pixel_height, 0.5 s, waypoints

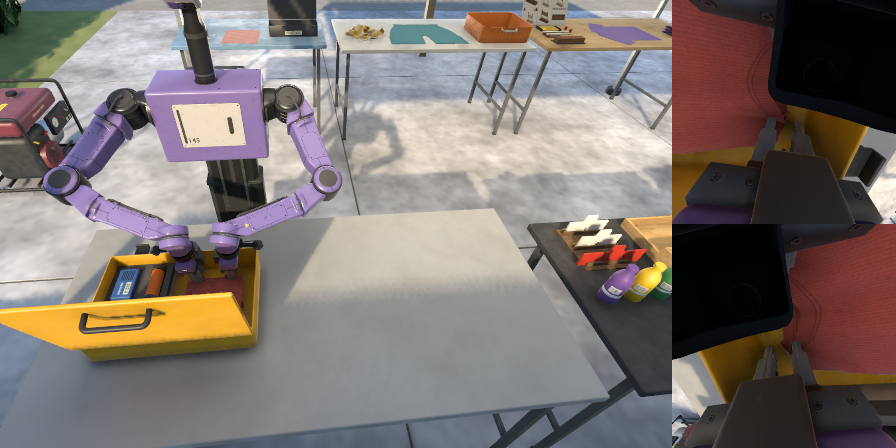R -415 965 740, 6 99 15, 10 14 -98, 24. L -309 964 752, -9 99 14, -10 -15 98, 24. Base. Camera 999, 2 70 71, 100 -3 0

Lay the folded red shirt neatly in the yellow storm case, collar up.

R175262155490500497500 L233258155489500501500 B500500500
